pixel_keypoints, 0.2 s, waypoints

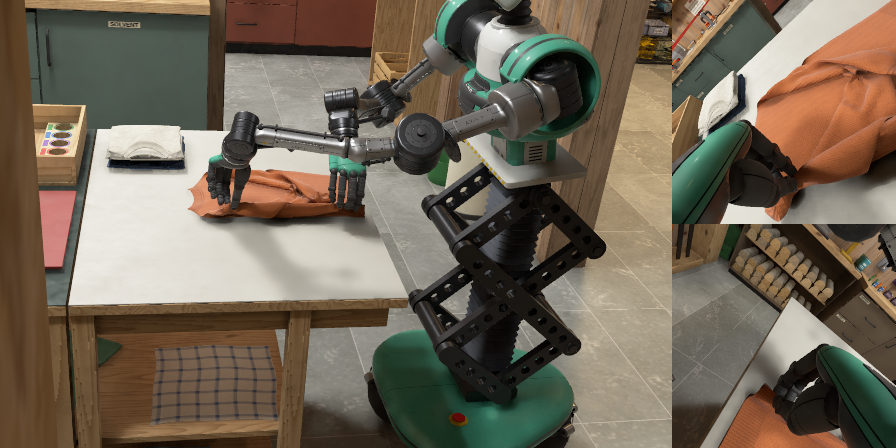R 34 -45 1887, -7 91 40, 19 41 -89, 0, tips 17 45 121, 21 58 126, 4 54 124, -13 51 121, -28 53 109. L -212 -49 1842, -13 88 45, 26 47 -85, 0, tips 15 -39 125, 21 -53 126, 2 -49 125, -13 -47 122, -28 -49 109. Base. Camera 855, 9 -89 -46

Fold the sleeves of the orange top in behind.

R518386506513462506515467506t502523488i498481493m500495497r500500500l500500500 L403383505t504464482i498521490m502507495r500500500l500500500
